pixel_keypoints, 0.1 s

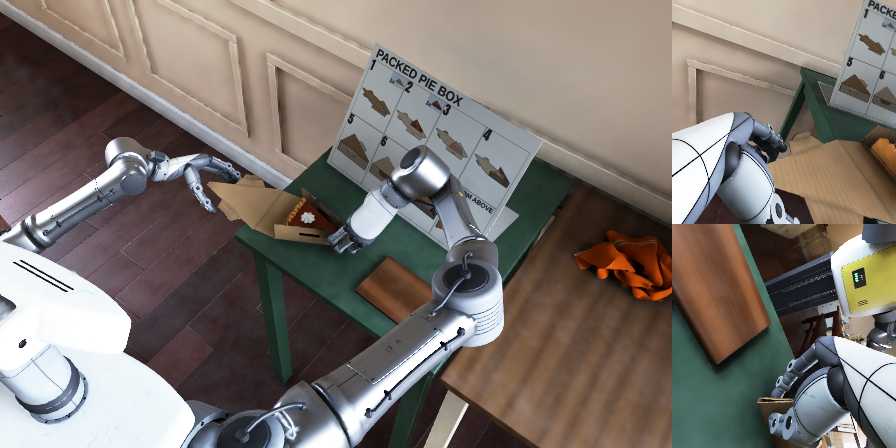R 25 32 1273, -44 25 86, -56 67 -49, 17, tips 15 32 133, 25 60 135, 7 68 135, -11 74 132. L -257 -70 1392, 67 70 26, -43 64 -64, 87, tips 10 0 134, 25 -103 135, 6 -103 135, -11 -103 131. Camera 1060, 1 -60 -80

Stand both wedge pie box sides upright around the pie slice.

R539499501514516498508527503t500510498i499496499m500498499r500497499 L355398487382477487406431491t500500500i500500500m500500500r500500500
